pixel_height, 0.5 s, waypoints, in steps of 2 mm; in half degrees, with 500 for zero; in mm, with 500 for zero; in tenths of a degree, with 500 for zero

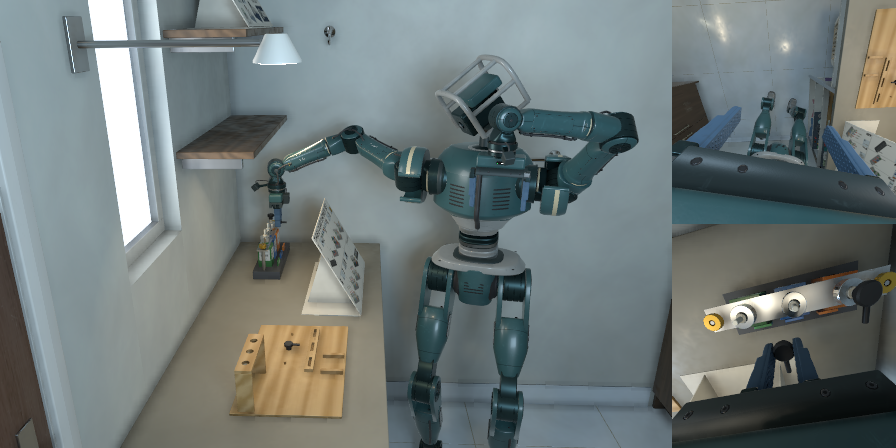R -224 702 1995, 0 100 0, 4 0 100, 24. L 391 422 1321, 0 100 0, -95 0 33, 110. Base. Camera 1683, 0 34 94, 100 1 0

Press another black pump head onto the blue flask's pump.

R275220492500500500476 L496202630 B499500500
